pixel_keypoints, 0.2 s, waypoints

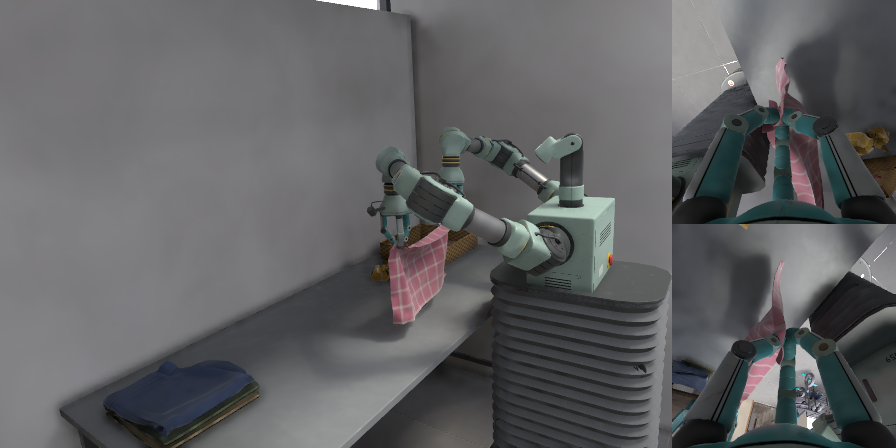R 390 -47 1675, 0 99 13, 77 8 -63, 0, tips 0 -5 147, 10 3 149, 2 5 144. L 180 57 1427, 9 97 24, -91 -2 41, 1, tips 0 4 146, 8 -8 146, -7 -7 146. Base. Camera 1492, -8 -97 -24

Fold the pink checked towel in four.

R612426499602477510621480489t500536471i457477454m530476463 L558468499550527505571529493t500467474i464524463m535523463 B500500500
